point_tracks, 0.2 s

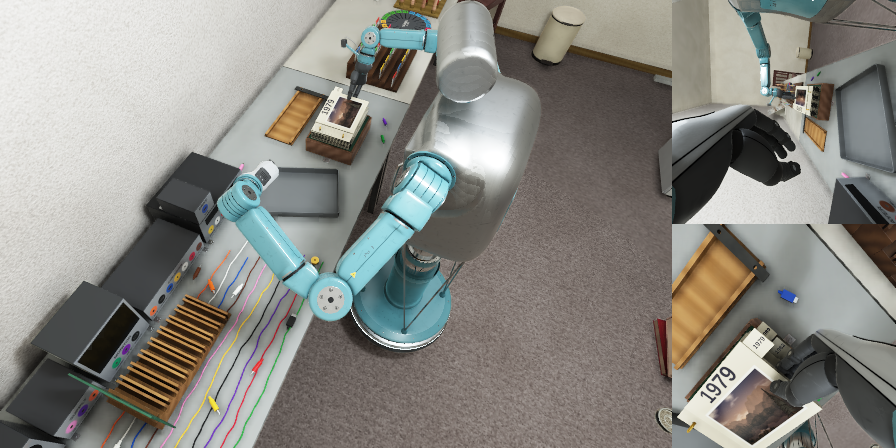R 53 -478 1494, -38 92 -4, 15 11 98, 0, tips 16 39 123, 23 54 126, 7 55 126. L -208 -124 1043, -42 -8 90, -67 70 -25, 15, tips 15 -32 125, 24 -62 125, 6 -62 126. Base. Camera 1110, 5 -55 -83
0: (360.8, 68.3, 1.499)
1: (348.6, 95.9, 1.484)
2: (349.3, 98.1, 1.504)
3: (0.016, 0.039, 0.123)
4: (0.023, 0.054, 0.126)
5: (0.007, 0.055, 0.126)
10: (268.4, 174.7, 0.935)
11: (251.6, 180.6, 1.039)
12: (261.2, 171.7, 1.048)
13: (0.015, -0.032, 0.125)
14: (0.024, -0.062, 0.125)
15: (0.006, -0.062, 0.126)
base: (0.000, 0.000, 0.000)

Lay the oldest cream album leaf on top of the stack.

0: (360.2, 68.1, 1.490)
1: (348.2, 97.1, 1.485)
2: (349.0, 98.9, 1.505)
3: (0.018, 0.049, 0.120)
4: (0.022, 0.046, 0.123)
5: (0.006, 0.049, 0.123)
10: (268.4, 174.8, 0.935)
11: (251.5, 180.6, 1.039)
12: (261.1, 171.8, 1.048)
14: (0.024, -0.062, 0.126)
